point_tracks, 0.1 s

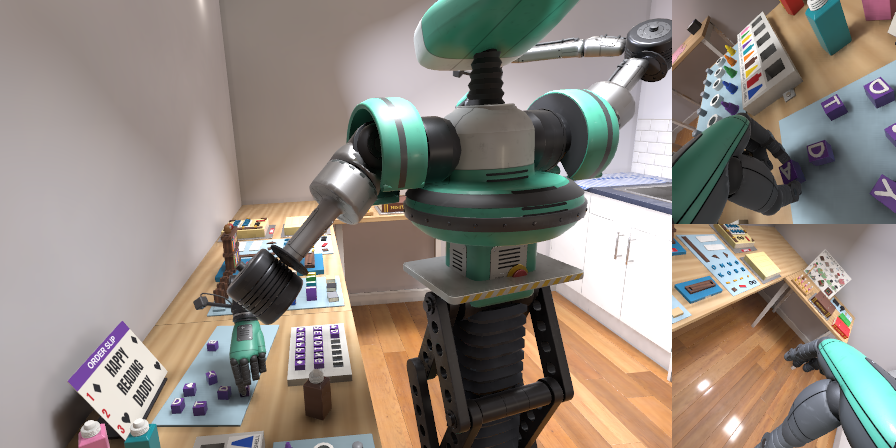R 384 -267 1257, 5 97 25, -30 -22 93, 96, tips 15 -12 123, 21 106 124, 4 106 125, -13 107 122, -28 104 102. L -206 358 949, 5 97 25, -14 -24 96, 11, tips 15 -27 125, 15 -64 126, 6 -44 74, -10 -41 66, -22 -39 60. Base. Camera 606, -5 -97 -25
0: (466.1, 90.2, 1.227)
1: (477.2, 133.2, 1.203)
2: (454.1, 132.1, 1.311)
3: (0.015, -0.012, 0.123)
4: (0.021, 0.106, 0.124)
5: (0.004, 0.106, 0.125)
6: (-0.013, 0.107, 0.122)
7: (-0.028, 0.104, 0.102)
10: (237.0, 335.1, 0.919)
11: (243.3, 379.3, 0.964)
12: (242.4, 387.9, 0.934)
13: (0.015, -0.027, 0.125)
14: (0.015, -0.064, 0.126)
15: (0.006, -0.044, 0.074)
16: (-0.010, -0.041, 0.066)
17: (-0.022, -0.039, 0.060)
base: (0.000, 0.000, 0.000)

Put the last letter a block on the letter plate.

0: (466.1, 90.2, 1.227)
1: (477.1, 133.2, 1.203)
2: (454.1, 132.2, 1.311)
10: (237.0, 335.0, 0.919)
11: (243.2, 380.7, 0.959)
12: (242.6, 386.1, 0.940)
13: (0.016, -0.038, 0.122)
14: (0.016, -0.055, 0.123)
15: (0.006, -0.044, 0.071)
16: (-0.010, -0.041, 0.063)
17: (-0.022, -0.039, 0.057)
